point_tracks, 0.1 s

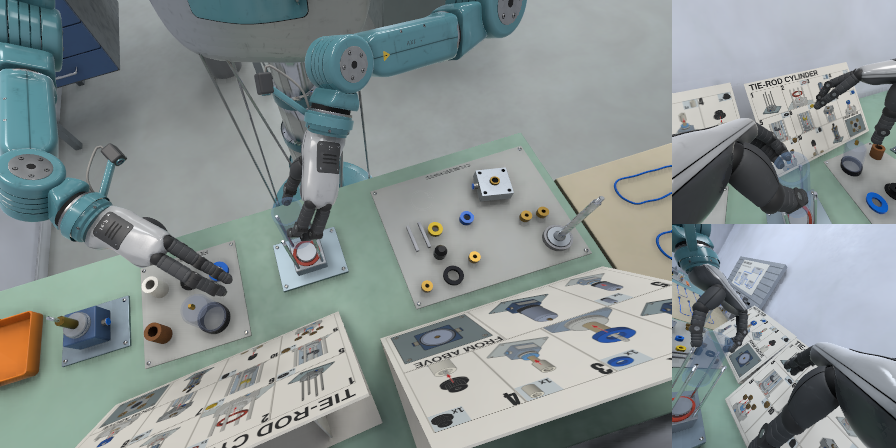R -187 58 512, 55 46 70, 67 27 -69, 96, tips 15 -12 123, 21 106 124, 4 106 125. L -65 -11 549, -44 53 73, -28 -85 46, 41, tips 15 -14 124, 21 -70 125, 4 -69 125. Base. Camera 669, -10 -43 -90
0: (119.5, 226.1, 0.428)
1: (185.9, 251.0, 0.552)
2: (220.1, 280.4, 0.472)
3: (0.015, -0.012, 0.123)
4: (0.021, 0.106, 0.124)
5: (0.004, 0.106, 0.125)
10: (324.8, 164.0, 0.462)
11: (287.3, 199.4, 0.563)
12: (296.4, 233.2, 0.535)
13: (0.015, -0.014, 0.124)
14: (0.021, -0.070, 0.125)
15: (0.004, -0.069, 0.125)
base: (0.000, 0.000, 0.000)

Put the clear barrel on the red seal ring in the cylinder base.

0: (119.3, 226.1, 0.427)
1: (185.7, 251.1, 0.552)
2: (219.9, 280.5, 0.472)
10: (329.3, 181.0, 0.499)
11: (294.3, 215.3, 0.596)
12: (300.9, 239.6, 0.575)
13: (0.016, -0.032, 0.122)
14: (0.020, -0.059, 0.122)
15: (0.004, -0.062, 0.123)
